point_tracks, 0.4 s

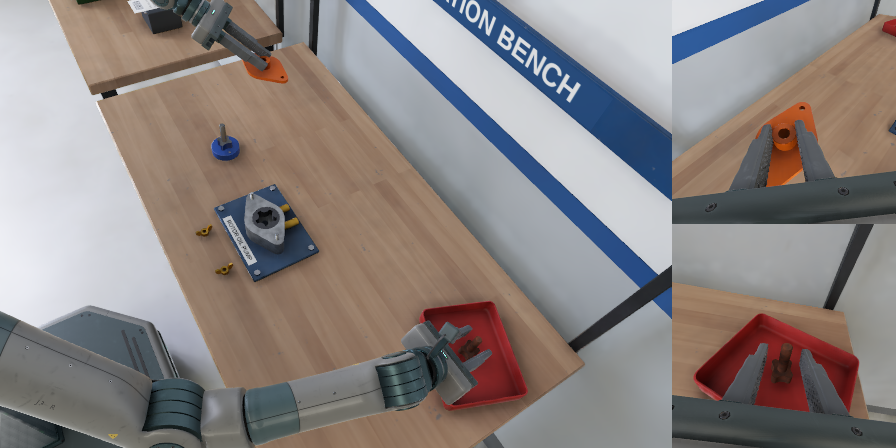R 264 228 899, 65 -2 76, 54 71 -45, 45. L -180 -405 1161, 77 46 45, -14 80 -58, 31. Camera 910, 8 -57 -82
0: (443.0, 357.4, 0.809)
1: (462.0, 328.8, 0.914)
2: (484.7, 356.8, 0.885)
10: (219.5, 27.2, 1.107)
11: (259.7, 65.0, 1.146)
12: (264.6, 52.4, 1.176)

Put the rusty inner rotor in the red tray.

0: (442.7, 357.5, 0.805)
1: (461.6, 328.3, 0.910)
2: (484.9, 357.0, 0.881)
10: (219.4, 27.1, 1.106)
11: (261.2, 61.0, 1.154)
12: (263.2, 55.9, 1.166)
